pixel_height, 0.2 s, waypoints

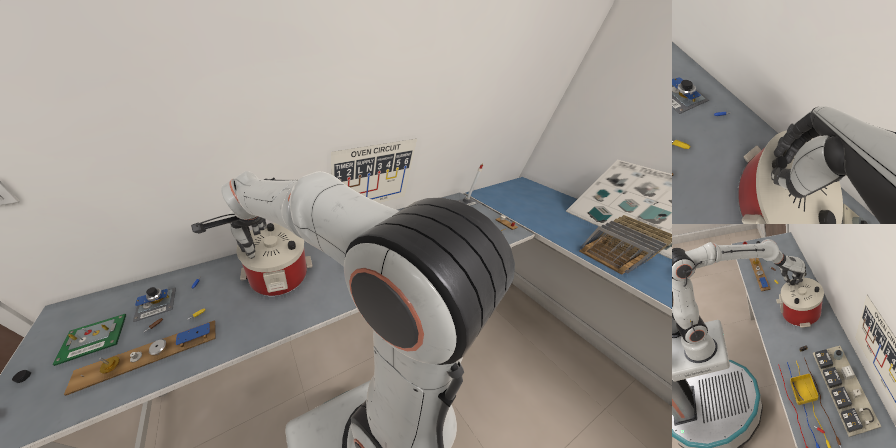R -279 505 519, 0 100 -1, -53 1 85, 17, tips 21 48 176, 34 86 178, 9 86 178, -15 60 80, -31 59 73. Camera 682, 0 61 79, 100 0 0

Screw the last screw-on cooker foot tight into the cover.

R248249176501525499485t502515495i499493498m500492497r500500500l501500500
